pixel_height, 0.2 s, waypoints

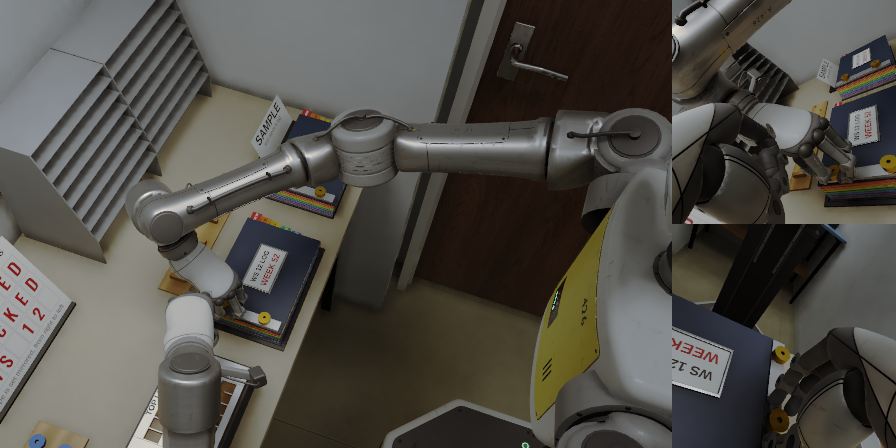R -121 1061 560, 0 100 0, 81 0 -59, 23, tips 15 31 134, 26 70 135, 7 71 135, -11 44 71. L -135 968 459, -5 96 26, 20 27 -94, 0, tips 25 -69 94, 24 -58 110, 6 -43 69, -11 -41 63. Base. Camera 1128, 6 82 57, 100 -8 0

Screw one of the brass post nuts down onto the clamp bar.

R220301067500500500499t501502500i500499500m500498500r500500500 L201330161t499501508i499507465m500500500r500500500 B500500500
